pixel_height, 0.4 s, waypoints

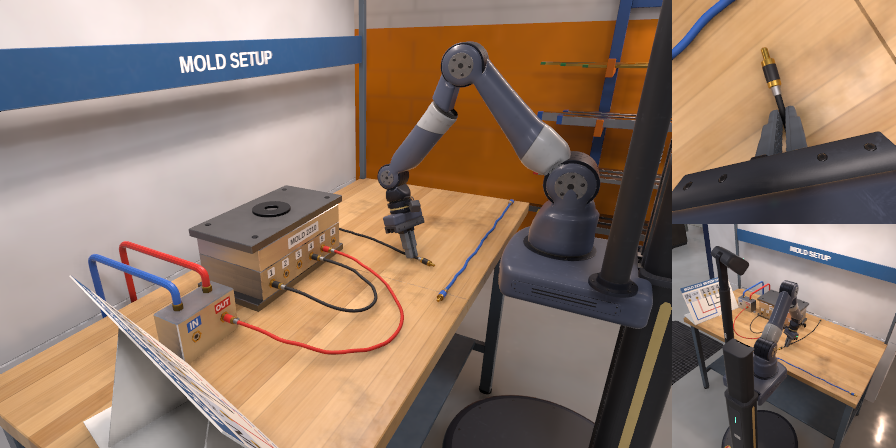R 198 574 1135, 22 94 -27, -78 0 -62, 8. Base. Camera 588, -1 39 92, 100 3 0

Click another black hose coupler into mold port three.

R410251018500500500492 B500500500
